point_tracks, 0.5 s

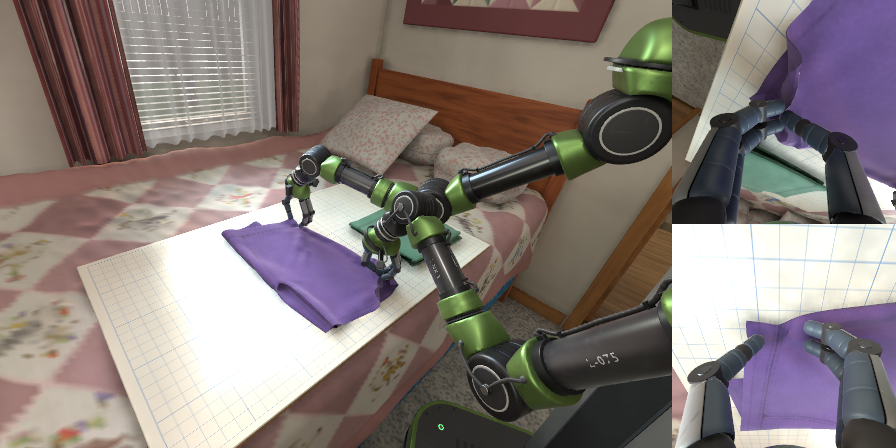R -129 -16 1075, -8 85 52, 76 39 -52, 44, tips 0 -31 145, 12 30 147, -12 30 147. L 119 128 846, 10 74 66, -97 -7 23, 0, tips 0 5 141, 12 -7 144, -12 -6 143. Base. Camera 614, 9 -84 -53
0: (296.8, 185.2, 1.013)
1: (289.4, 214.5, 1.091)
2: (302.9, 221.8, 1.059)
3: (0.000, -0.031, 0.145)
4: (0.012, 0.030, 0.147)
5: (-0.012, 0.030, 0.147)
10: (380.3, 239.2, 0.767)
11: (376.8, 271.4, 0.849)
12: (384.5, 272.2, 0.844)
13: (0.000, 0.005, 0.141)
14: (0.012, -0.007, 0.144)
15: (-0.012, -0.006, 0.143)
base: (0.000, 0.000, 0.000)

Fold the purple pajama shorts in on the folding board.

0: (296.7, 187.7, 1.017)
1: (289.3, 216.6, 1.096)
2: (302.8, 224.1, 1.063)
5: (-0.012, 0.031, 0.146)
13: (0.000, -0.017, 0.127)
14: (0.012, 0.012, 0.134)
15: (-0.012, 0.012, 0.134)
